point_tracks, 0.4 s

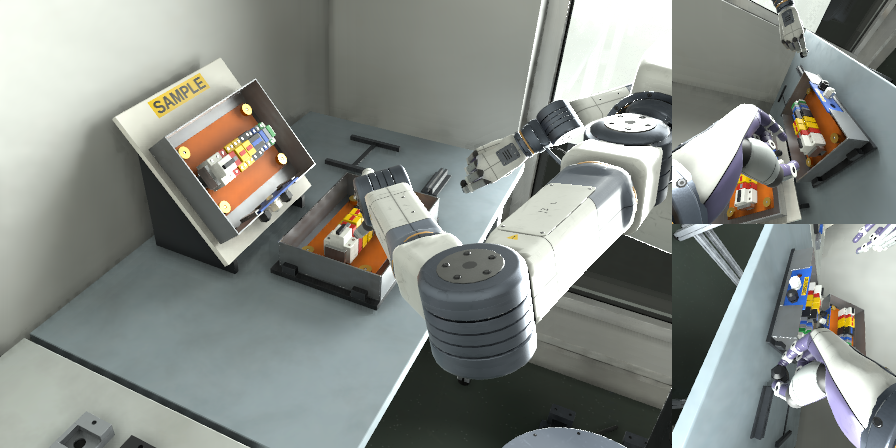R 295 -85 1420, -41 33 85, -76 40 -52, 8, tips 14 31 124, 18 64 125, 7 44 64, -10 41 58, -22 41 52. L 51 -2 1103, -39 48 79, -47 63 -61, 20, tips 15 -23 124, 15 -72 125, 7 -44 74, -10 -40 66, -21 -39 60. Base. Camera 837, 0 -81 -59
0: (506.3, 161.3, 1.318)
1: (475.4, 181.5, 1.427)
2: (466.9, 186.3, 1.412)
3: (0.014, 0.031, 0.124)
4: (0.018, 0.064, 0.125)
5: (0.007, 0.044, 0.064)
6: (-0.010, 0.041, 0.058)
7: (-0.022, 0.041, 0.052)
10: (398.4, 184.2, 1.008)
11: (360.1, 229.2, 1.091)
12: (370.6, 214.2, 1.115)
13: (0.015, -0.023, 0.124)
14: (0.015, -0.072, 0.125)
15: (0.007, -0.044, 0.074)
16: (-0.010, -0.040, 0.066)
17: (-0.021, -0.039, 0.060)
base: (0.000, 0.000, 0.000)

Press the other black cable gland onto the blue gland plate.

0: (489.7, 173.7, 1.228)
1: (457.3, 192.7, 1.337)
2: (451.6, 198.0, 1.327)
3: (0.019, 0.056, 0.114)
4: (0.020, 0.038, 0.114)
5: (0.007, 0.045, 0.063)
6: (-0.011, 0.042, 0.057)
7: (-0.021, 0.041, 0.052)
10: (398.4, 184.3, 1.008)
11: (360.0, 229.3, 1.091)
12: (370.6, 214.2, 1.115)
14: (0.016, -0.072, 0.125)
17: (-0.021, -0.039, 0.059)
